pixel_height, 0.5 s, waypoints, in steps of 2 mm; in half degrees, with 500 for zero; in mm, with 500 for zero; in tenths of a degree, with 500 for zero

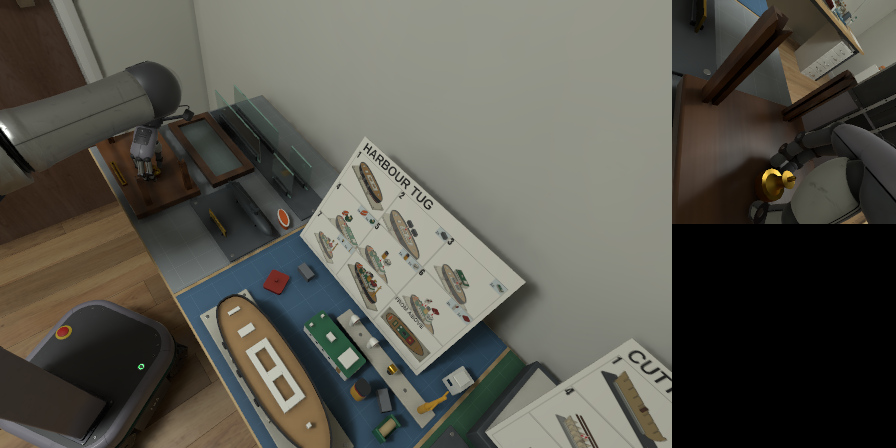R -359 726 655, -1 100 0, -15 0 -99, 33, tips 13 16 104, 20 62 106, 5 62 105, -9 34 55. Base. Camera 1565, 12 80 59, 99 -15 0

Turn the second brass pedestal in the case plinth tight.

R155170420500363499499t500499500i500500500m500499500r500500500 B500500500
